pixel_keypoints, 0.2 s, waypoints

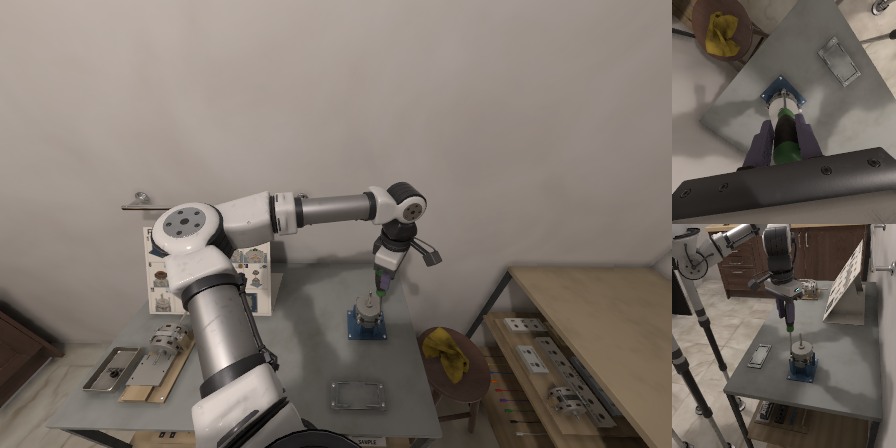R 131 140 564, -1 81 58, -54 49 -69, 29. Base. Camera 707, 0 -81 -58

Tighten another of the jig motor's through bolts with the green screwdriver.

R557528501556578484544586519 B500500500
